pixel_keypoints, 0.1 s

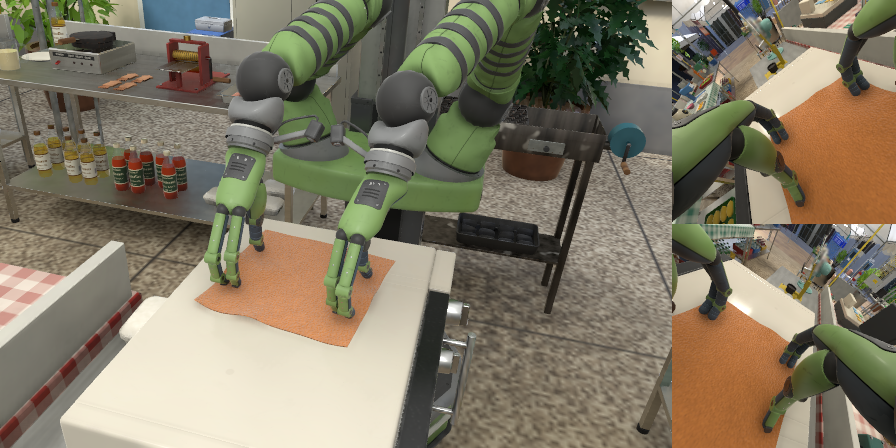R -127 50 798, -5 87 49, -30 46 -84, 80, tips 15 -7 144, 23 88 144, 6 88 144. L 27 83 754, -4 87 49, 37 -44 82, 77, tips 15 5 144, 23 -87 143, 6 -88 143. Camera 722, 5 -87 -48

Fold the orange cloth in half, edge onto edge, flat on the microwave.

R405439498422530493395577511t500512503i500491500m500496500 L525475499529569492509618511t500488503i499509500m500505500
